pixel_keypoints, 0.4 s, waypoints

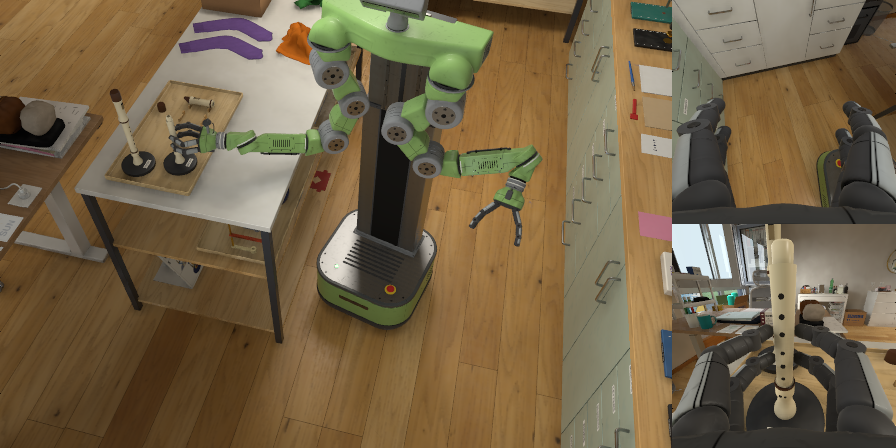R -558 -298 2131, -100 -6 1, 5 -78 63, 21, tips 19 -18 144, 18 19 145, -18 18 144, -18 -18 145. L 503 29 1950, -37 93 7, -86 -37 34, 126, tips 18 74 147, 18 -74 147, -18 -74 147, -18 74 147. Base. Camera 1607, 1 -63 -78

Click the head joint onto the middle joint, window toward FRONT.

R373372499337374501340365498t500500500i500500500m500500500r500501500 L672460500
